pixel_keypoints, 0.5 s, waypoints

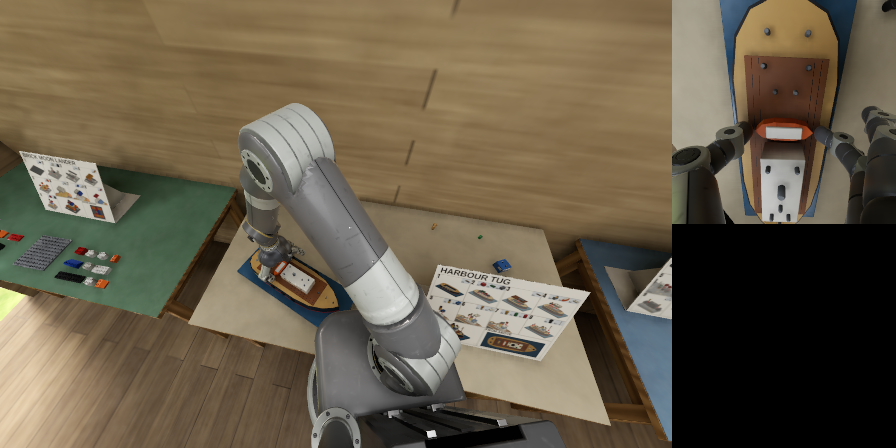R -211 163 900, 0 57 82, 54 -69 48, 76, tips 0 -50 176, 30 100 175, 0 49 178, -30 97 175. Base. Camera 926, 0 -57 -82

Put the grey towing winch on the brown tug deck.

R435533469432574469452541477t500497500i500524482m500501500r500528482 B500500500
